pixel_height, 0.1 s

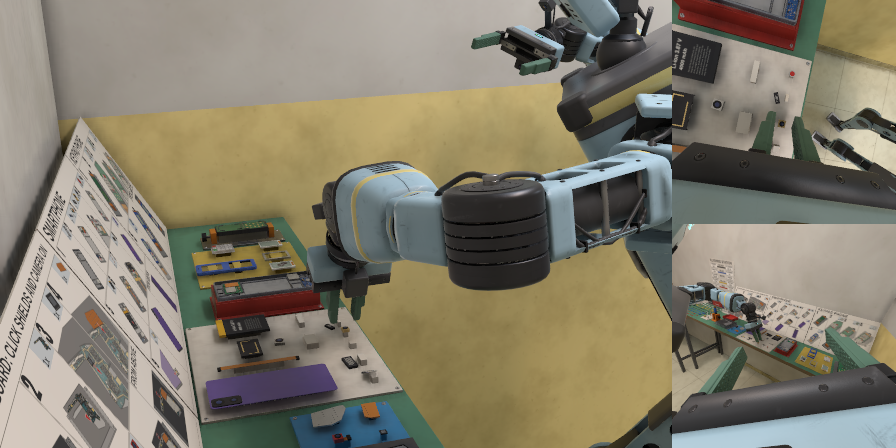R 308 140 1524, -75 7 -65, -63 -37 69, 110. L -6 462 1082, -10 91 41, 97 -1 25, 24. Base. Camera 501, -1 29 96, 100 4 0

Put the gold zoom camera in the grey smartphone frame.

L343315032500500500495 B500500500
